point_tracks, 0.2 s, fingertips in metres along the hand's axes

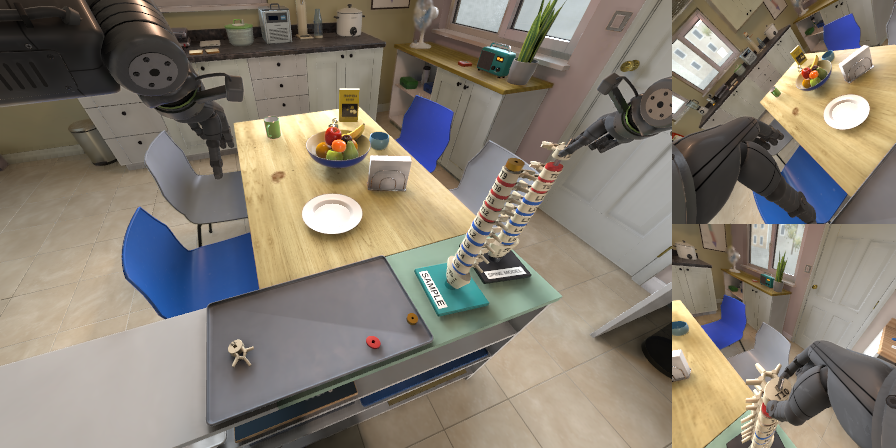R 490 -159 561, -32 39 86, 74 -47 48, 17, tips 12 18 104, 12 58 105, 6 38 53, -8 36 47, -18 35 43. L -189 -113 445, 0 72 69, 14 69 -71, 81, tips 13 10 103, 18 -89 104, 3 -90 105, -11 -90 102, -24 -88 86. Base. Head -8 44. Camera 663, 0 -72 -70
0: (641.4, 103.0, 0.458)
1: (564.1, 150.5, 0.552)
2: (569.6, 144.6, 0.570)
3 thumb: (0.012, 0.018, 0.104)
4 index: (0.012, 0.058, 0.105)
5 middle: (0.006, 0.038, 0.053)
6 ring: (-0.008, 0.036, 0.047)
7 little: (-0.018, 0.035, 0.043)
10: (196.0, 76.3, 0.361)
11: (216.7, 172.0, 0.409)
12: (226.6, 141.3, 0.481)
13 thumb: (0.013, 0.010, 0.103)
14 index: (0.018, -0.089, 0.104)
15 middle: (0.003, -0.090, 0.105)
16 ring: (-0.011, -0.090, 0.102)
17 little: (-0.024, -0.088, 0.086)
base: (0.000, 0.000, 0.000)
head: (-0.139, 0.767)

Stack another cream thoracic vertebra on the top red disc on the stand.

0: (632.9, 114.4, 0.471)
1: (559.9, 157.7, 0.569)
2: (563.3, 154.0, 0.580)
3 thumb: (0.013, 0.028, 0.102)
4 index: (0.014, 0.050, 0.103)
5 middle: (0.006, 0.037, 0.053)
6 ring: (-0.008, 0.036, 0.046)
10: (195.9, 76.4, 0.362)
11: (216.7, 172.0, 0.409)
12: (226.6, 141.3, 0.481)
head: (-0.141, 0.767)
